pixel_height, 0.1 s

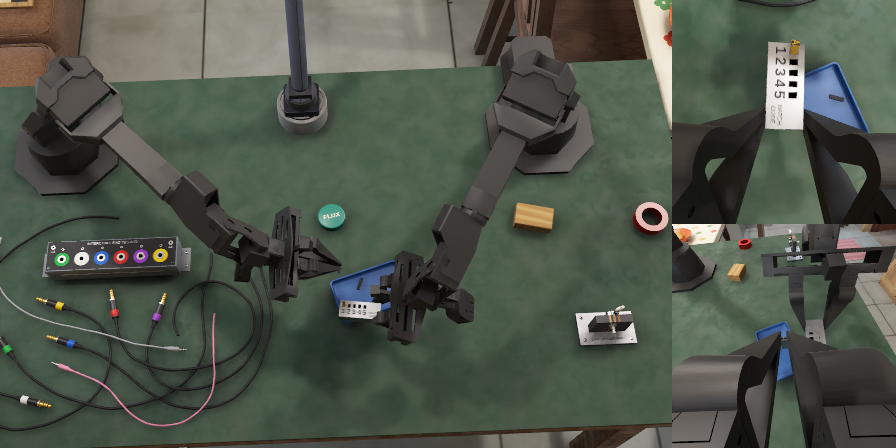R -29 1273 526, 80 60 -1, -2 1 -100, 5. L 44 1353 474, -46 89 3, 12 3 99, 30. Camera 1441, -2 90 43, 100 2 0

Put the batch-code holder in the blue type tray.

R332265169500500500495 L365297103498492501490
